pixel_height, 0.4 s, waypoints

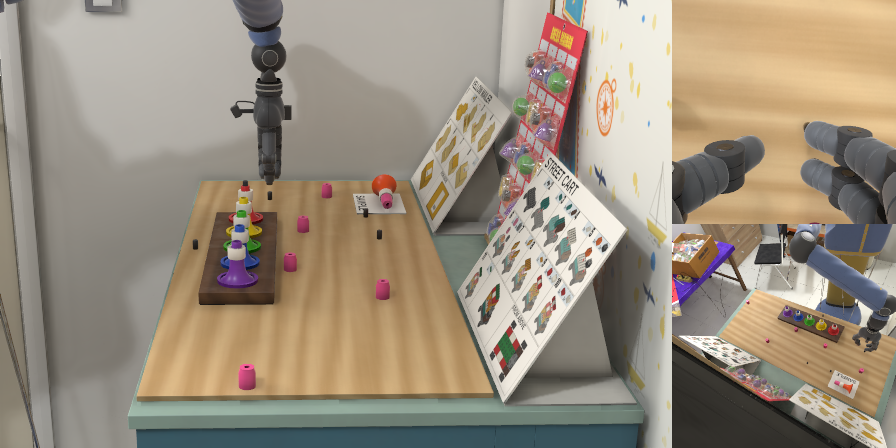R -143 613 2242, 0 100 0, -5 0 100, 28, tips 0 -26 177, 15 24 178, -15 24 178. Base. Camera 695, 0 31 95, 100 -1 0

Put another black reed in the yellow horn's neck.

R271175065500500499501t500500500i500500500m500499500 B500500500
